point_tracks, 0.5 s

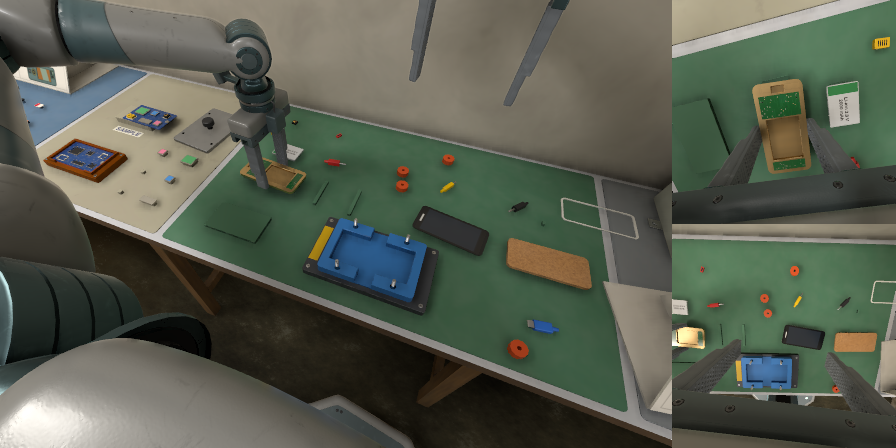R 183 -206 455, 0 61 79, 88 38 -30, 128. L -141 -118 701, 0 61 79, 45 -71 54, 68. Base. Camera 512, 0 -61 -79
0: (493.6, -20.4, 0.360)
1: (412.4, 69.1, 0.477)
2: (514.0, 94.2, 0.433)
10: (261.9, 124.4, 0.605)
11: (282.5, 158.8, 0.724)
12: (260.4, 183.0, 0.677)
base: (0.000, 0.000, 0.000)

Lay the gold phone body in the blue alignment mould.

0: (493.9, -20.5, 0.360)
1: (412.4, 69.0, 0.477)
2: (514.0, 94.2, 0.433)
10: (273.1, 111.3, 0.541)
11: (293.0, 151.9, 0.659)
12: (271.3, 176.9, 0.613)
